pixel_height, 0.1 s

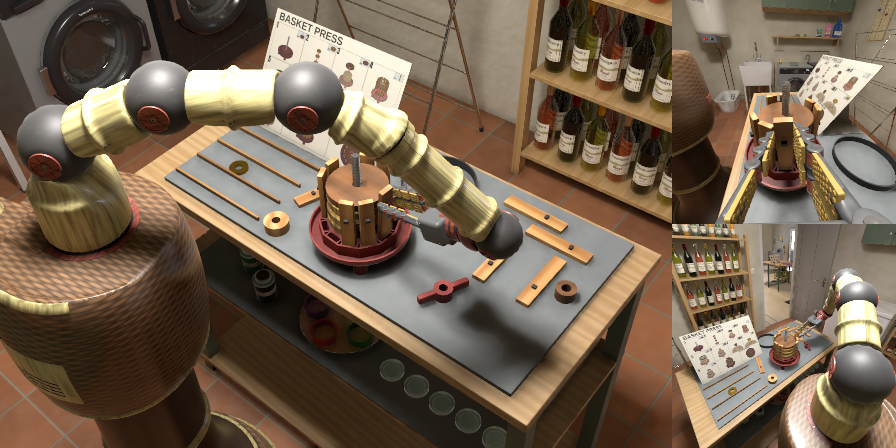R 35 1110 1159, -62 35 70, 73 -6 68, 29. Base. Camera 1315, -5 71 71, 100 7 0

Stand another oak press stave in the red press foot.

R393204204500500500491 B500500500
